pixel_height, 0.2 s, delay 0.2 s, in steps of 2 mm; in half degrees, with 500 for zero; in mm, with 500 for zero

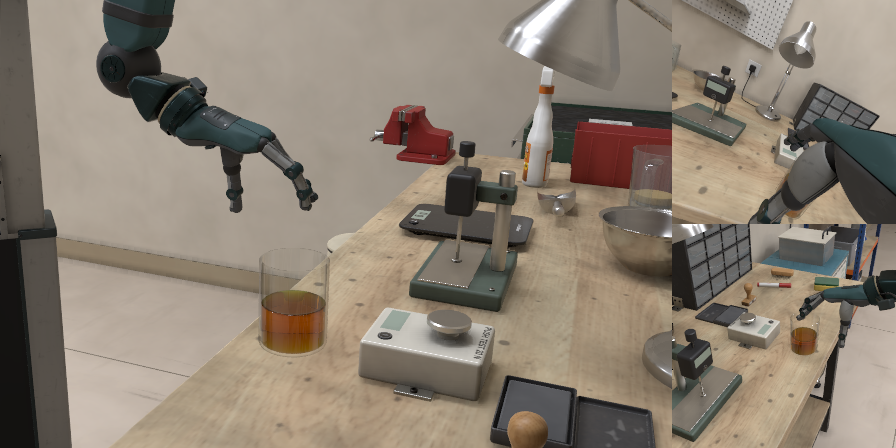R -73 241 877, 38 92 11, 81 -27 -52, 96, tips 15 -12 123, 21 106 124, 4 106 125. Camera 1285, 1 29 96, 100 -4 0

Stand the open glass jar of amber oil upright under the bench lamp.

R271213525516528505500i500500500
